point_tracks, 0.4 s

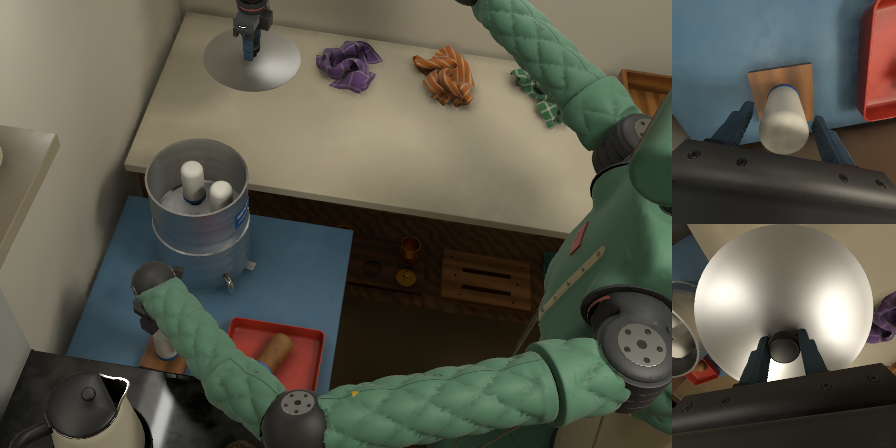R -195 -406 1794, -8 60 80, 30 -75 59, 35. L -373 242 1684, -7 60 80, 83 48 -28, 75. Camera 1608, 8 -60 -80
0: (250.7, 5.9, 1.698)
1: (246.9, 55.7, 1.777)
2: (255.3, 41.3, 1.810)
10: (158.1, 305.6, 1.588)
11: (181.2, 345.2, 1.670)
12: (147.6, 322.8, 1.697)

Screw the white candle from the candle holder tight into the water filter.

0: (250.7, 5.6, 1.698)
1: (247.6, 54.2, 1.780)
2: (254.6, 42.3, 1.807)
10: (157.7, 305.4, 1.587)
11: (171.3, 338.7, 1.677)
12: (156.6, 328.9, 1.689)
